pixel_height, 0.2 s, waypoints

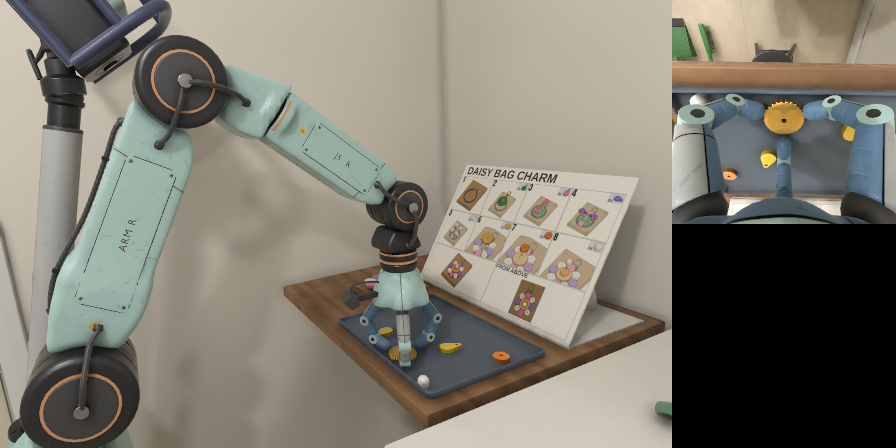R 83 380 695, 0 100 0, 7 0 100, 47, tips 0 -32 133, 27 16 133, -28 16 133. Base. Camera 390, -2 22 98, 100 7 0

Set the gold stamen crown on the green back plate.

R402353008500500500501t500501500i500500500m500500500 B500500500
